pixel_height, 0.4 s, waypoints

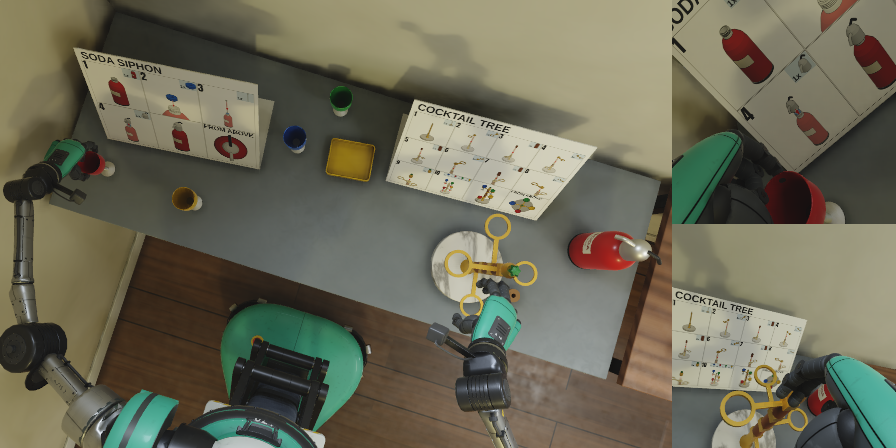R 254 962 -87, -13 98 13, 67 -1 74, 58, tips 15 11 124, 24 83 125, 6 84 125, -10 40 66, -21 39 59. L -608 1309 232, 0 100 -1, -29 -1 -96, 34, tips 15 -13 124, 15 -79 126, 7 -44 70, -10 -40 62, -21 -39 56. Base. Camera 1414, 1 100 6, 100 -1 0

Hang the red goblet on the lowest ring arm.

R470302452500500500501t500500500i500500500m500500500r500500500l499500500 L088161112500500500485t500486498i501514498m500500495r500500497l500499497 B500500500
